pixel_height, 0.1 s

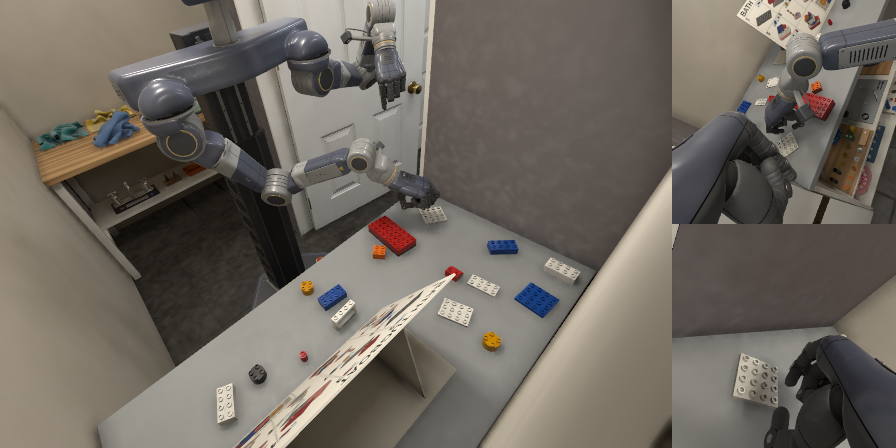R 163 604 690, 19 98 -4, 97 -19 -17, 12, tips 17 27 105, 17 66 107, 7 43 73, -10 40 65, -21 39 59. L 93 389 910, 1 100 -1, -7 1 100, 0, tips 21 -44 80, 17 -48 125, 6 -43 75, -10 -41 66, -23 -38 59. Base. Camera 651, -9 67 73, 99 13 0

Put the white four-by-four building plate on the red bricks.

R425207041501482500505t500497501i500504501m500500501r500500501l501500500 L384104260501500500500t501499500i500500500m500500500r500500500l500500500 B500500500
